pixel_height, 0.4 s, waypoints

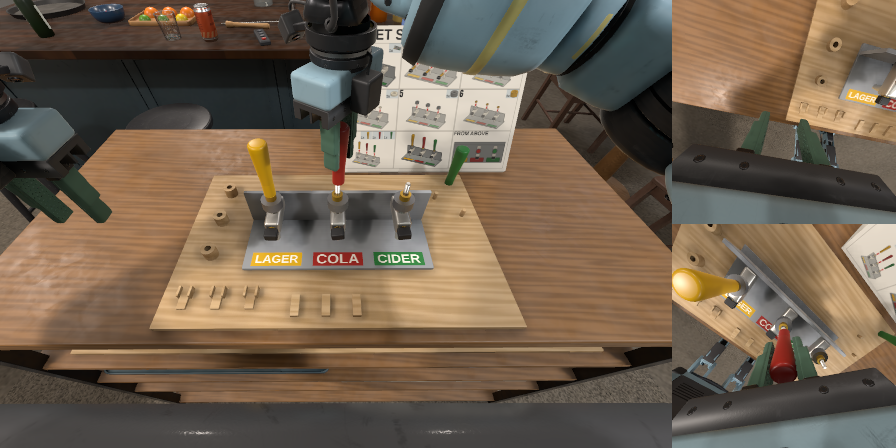R 4 230 311, 0 100 0, 57 0 83, 25. L -317 246 219, 0 100 0, 100 0 0, 40. Base. Head 0 51. Camera 437, 0 78 63, 100 0 0

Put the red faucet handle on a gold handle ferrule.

R338160196500500500475 L077210191500500500500
